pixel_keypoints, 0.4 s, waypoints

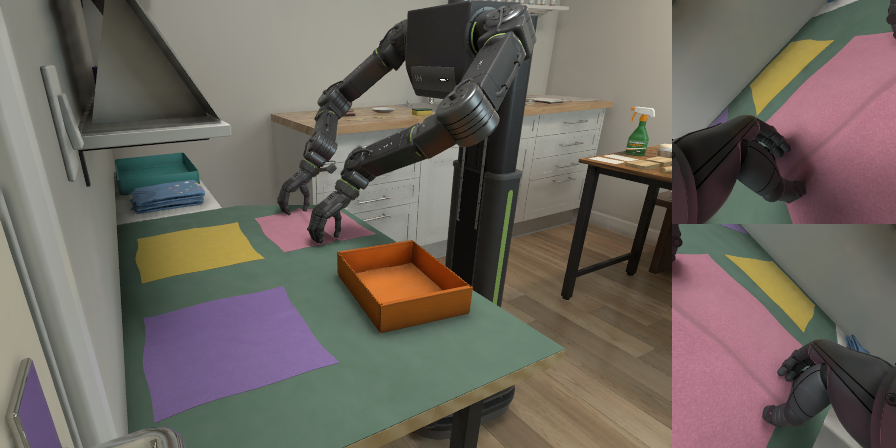R -120 -42 1259, 0 93 36, -89 16 -42, 40, tips 12 9 104, 17 62 106, 3 63 105, -11 62 102, -23 61 92. L -27 29 1076, 0 93 37, 91 -15 38, 40, tips 13 -10 104, 18 -61 105, 3 -63 105, -10 -62 102, -23 -64 92. Base. Camera 435, -1 -93 -37

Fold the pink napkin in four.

R457421501465477498452481504t501501500i500491500m500492500r500492500l500492500 L488450501497515499479519502t500499500i500508500m500507500r500508500l500506500 B500500500
